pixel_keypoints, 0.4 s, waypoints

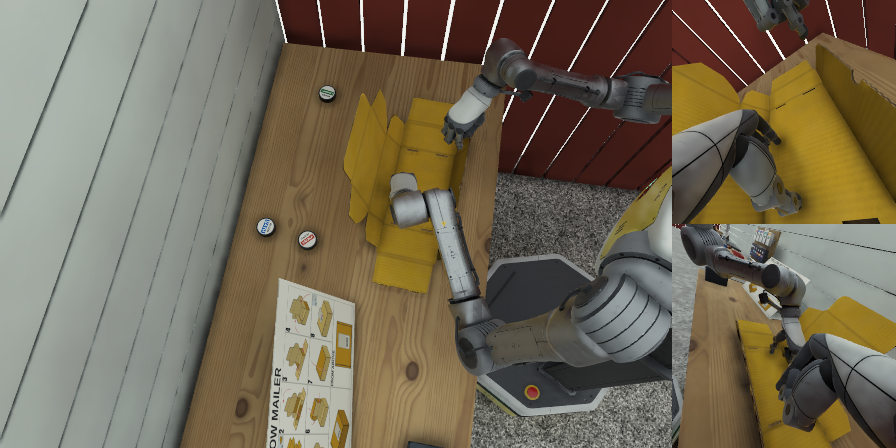R 318 -205 1387, 4 51 86, -81 52 -27, 0, tips 23 51 88, 18 56 135, 6 47 84, -10 43 77. L 188 -64 1465, 6 34 94, 4 94 -35, 53, tips 11 -6 134, 13 -105 134, 7 -47 79, -11 -43 70. Base. Camera 1388, -7 -33 -94

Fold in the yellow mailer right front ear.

R642327516632373515626376514t500497498i500495499m501500496r500500495 L571440509571489507567447509t499504500i503505501m500500500r500500500 B500500500
